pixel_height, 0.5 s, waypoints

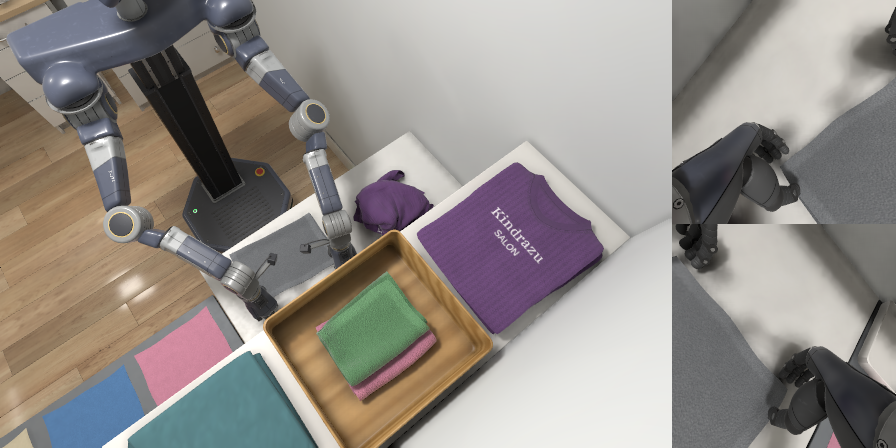R -230 1247 257, -30 91 30, 64 42 -64, 44, tips 15 18 125, 21 77 126, 4 77 126, -13 77 122, -28 79 109. L -9 1247 383, -20 90 38, -40 -43 81, 45, tips 15 -17 124, 21 -77 126, 4 -77 125, -13 -77 121, -28 -79 109. Base. Camera 1286, 0 93 37, 100 0 0

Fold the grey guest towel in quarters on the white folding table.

R262298042500500500517t500491500i500509500m500509500r500509500l500508500 L335258041500500500517t500509500i500491500m500491500r500492500l500492500 B500500500
